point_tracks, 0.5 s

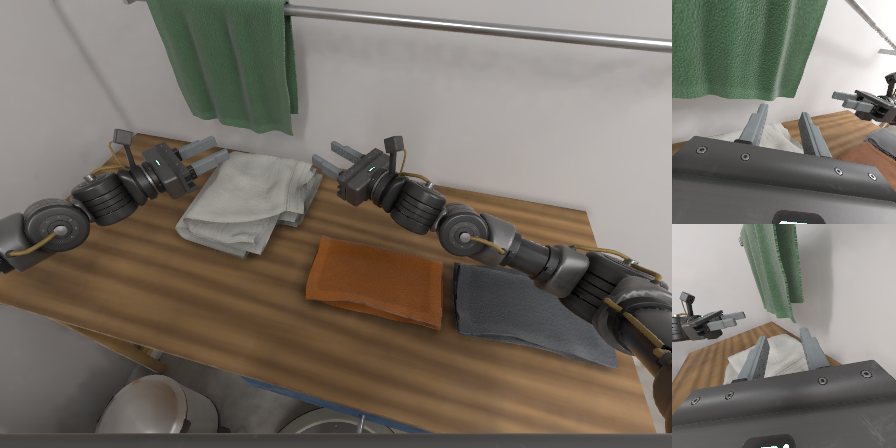R -17 -138 606, -75 -52 41, 66 -59 46, 44. L -241 -151 616, 75 -52 41, 66 59 -46, 44. Base. Head 0 52. Camera 1421, 0 -61 -79
0: (375.2, 182.0, 0.557)
1: (315.4, 161.5, 0.591)
2: (337.3, 145.8, 0.620)
10: (155.9, 175.1, 0.567)
11: (222.8, 155.9, 0.601)
12: (207.7, 140.6, 0.631)
base: (0.000, 0.000, 0.000)
head: (0.000, 0.909)

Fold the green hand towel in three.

0: (362.2, 180.3, 0.573)
1: (307.3, 157.8, 0.613)
2: (330.5, 143.7, 0.640)
10: (116.7, 161.3, 0.604)
11: (182.2, 146.0, 0.634)
12: (171.4, 131.2, 0.665)
